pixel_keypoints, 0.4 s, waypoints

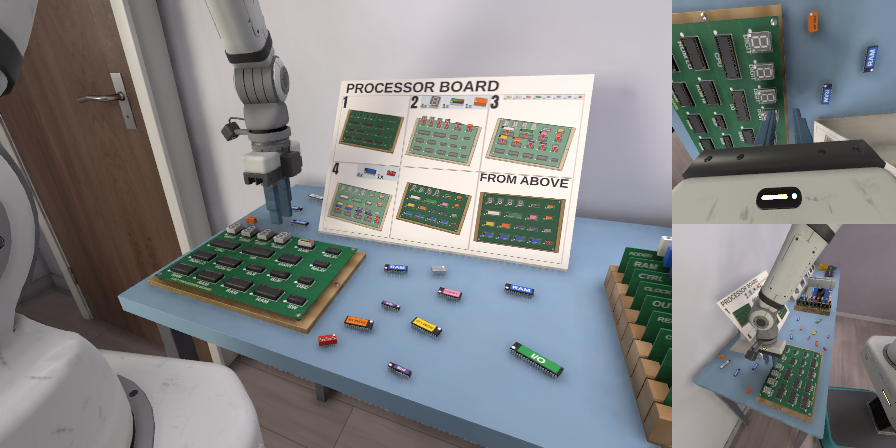R -99 -19 652, 7 90 44, 42 -42 81, 23. Base. Camera 324, -6 -90 -44

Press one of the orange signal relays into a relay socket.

R405381626409474619422462614
